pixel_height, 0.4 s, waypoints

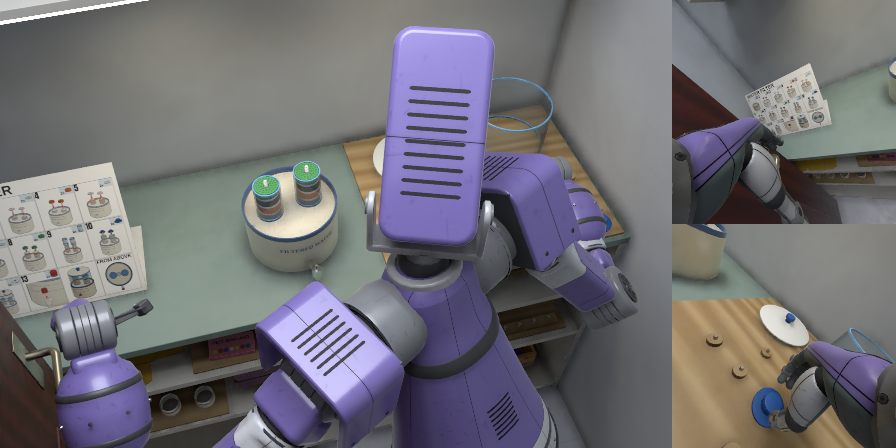R 334 1247 1045, 0 100 0, -51 0 86, 39, tips 15 20 124, 24 74 126, 6 74 125, -10 40 66. L -415 995 557, 0 100 0, 67 0 -74, 96, tips 15 12 123, 21 -106 124, 4 -106 125, -13 -107 122. Base. Camera 1307, -2 78 63, 100 3 0

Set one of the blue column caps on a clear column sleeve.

R493212035500500500501t500501500i500499500m500499500r500500500 L098343312 B500500500
